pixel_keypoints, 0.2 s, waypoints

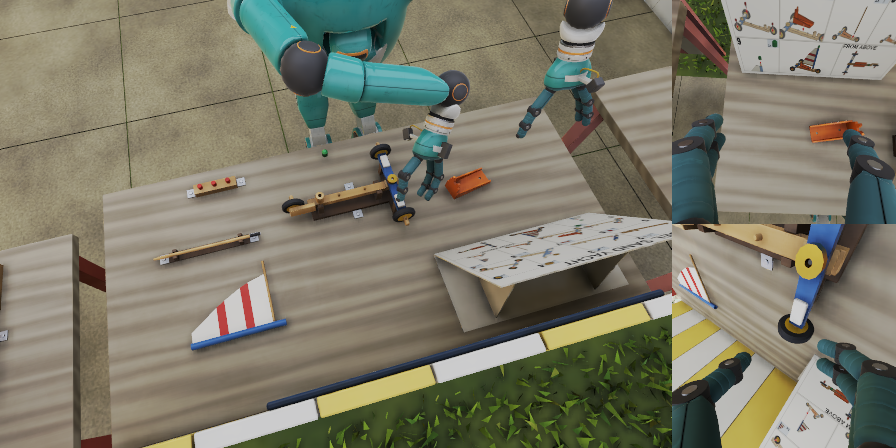R 178 -70 894, -24 87 43, 73 -12 67, 72, tips 0 -45 146, 12 44 146, -12 44 147. L 479 -220 862, 11 73 67, -97 24 -10, 126, tips 0 75 145, 12 -74 147, -12 -74 147. Base. Camera 1715, 0 -39 -92

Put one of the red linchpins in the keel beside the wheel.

R582371486556450499575445484t500511500i500487500m500487500 L730270500
